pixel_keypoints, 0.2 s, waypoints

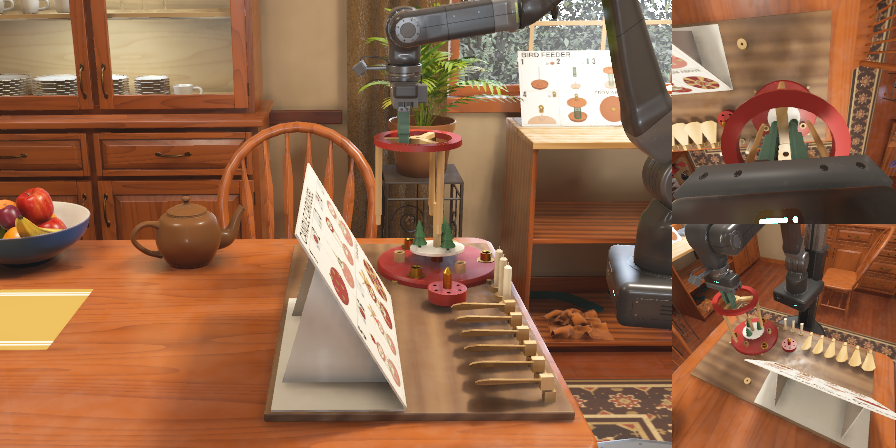R 135 -167 1683, 1 96 29, 0 -29 96, 13. Base. Camera 1382, -1 -96 -29

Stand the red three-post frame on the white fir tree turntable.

R584287505583377509581374501 B500500500
